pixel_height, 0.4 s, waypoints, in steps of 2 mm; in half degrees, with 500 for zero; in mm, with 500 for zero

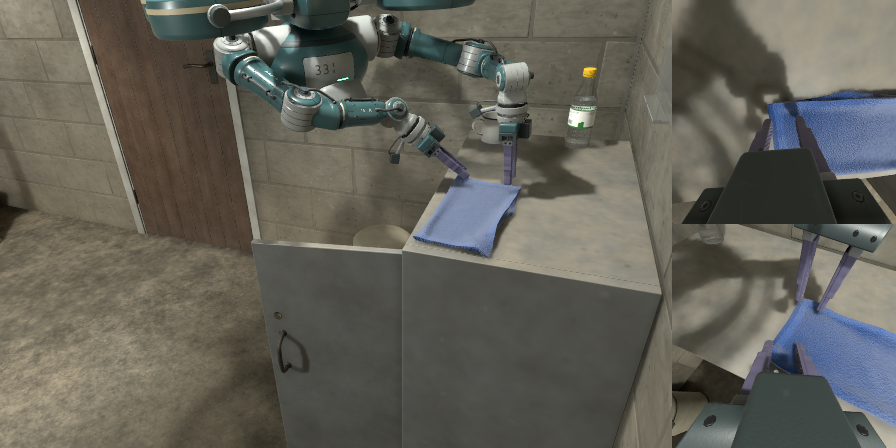R 279 495 1112, 74 67 -6, -7 0 -100, 32. L 378 493 1061, 6 100 -3, -48 0 -88, 34. Camera 1435, -3 49 87, 100 7 0

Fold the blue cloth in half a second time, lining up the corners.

R459177461500501500500 L508183462500500500500
